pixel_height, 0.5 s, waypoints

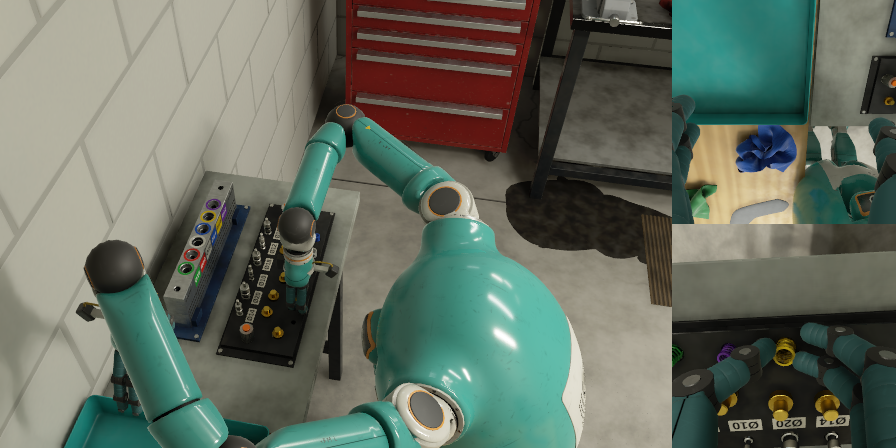R -83 1285 938, 0 100 -2, -19 -2 -98, 14, tips 0 -15 146, 12 20 146, -12 13 145. L -291 970 589, 0 100 0, 24 0 97, 126, tips 0 75 145, 12 -74 147, -12 -74 147. Base. Camera 1305, 0 74 67, 100 1 0

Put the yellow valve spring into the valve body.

R276263091500500500486t500503498i500500500m500495498 L149362335 B500500500
